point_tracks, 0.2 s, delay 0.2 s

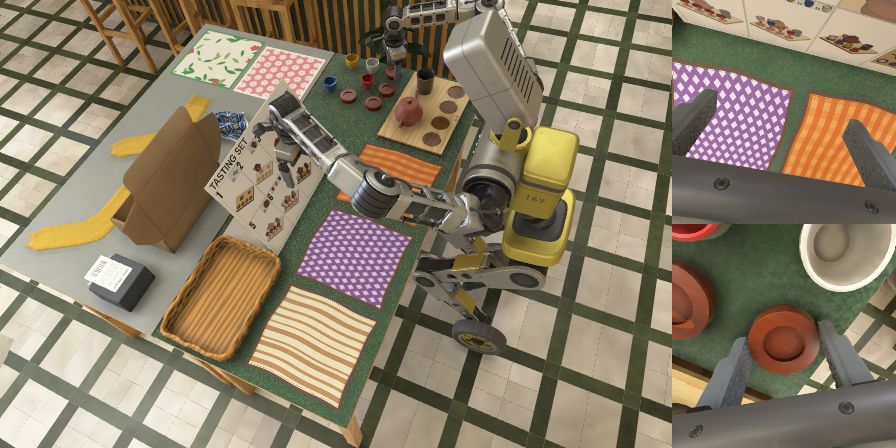R 207 -550 1683, 9 52 85, -28 -81 52, 58. L -94 -152 1239, 10 52 85, 40 -80 44, 110. Base. Camera 1186, -10 -52 -85
0: (393.3, 41.4, 1.581)
1: (396.5, 76.7, 1.663)
2: (389.0, 62.9, 1.703)
10: (291.4, 134.8, 1.137)
11: (309.9, 147.6, 1.268)
12: (288.4, 184.3, 1.210)
base: (0.000, 0.000, 0.000)

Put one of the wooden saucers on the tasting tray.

0: (393.3, 40.4, 1.577)
1: (396.2, 75.3, 1.661)
2: (389.3, 62.6, 1.698)
